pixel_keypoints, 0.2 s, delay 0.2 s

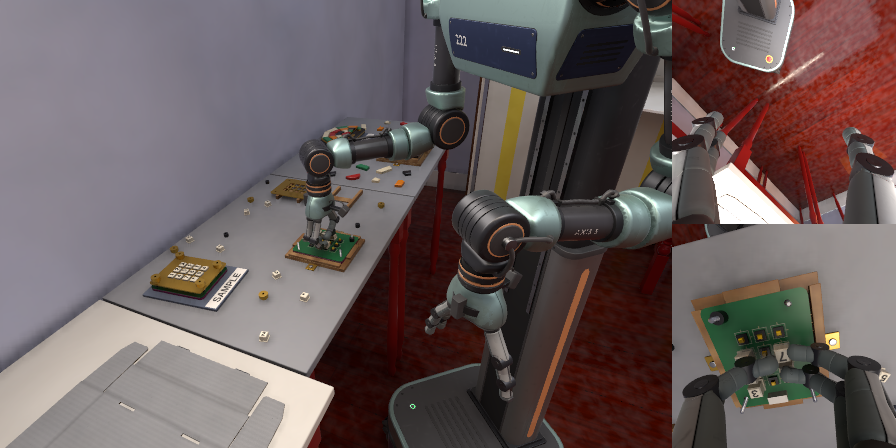R -31 48 1033, 6 85 53, -56 47 -69, 5, tips 0 -15 130, 12 11 132, -12 3 130. L 202 201 615, 6 85 53, 48 44 -76, 126, tips 0 75 145, 12 -74 147, -12 -74 147. Base. Camera 621, -6 -85 -53

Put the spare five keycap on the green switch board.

R482464496491518503480531489t500489499i500512499m500517500 L639605500 B500500500
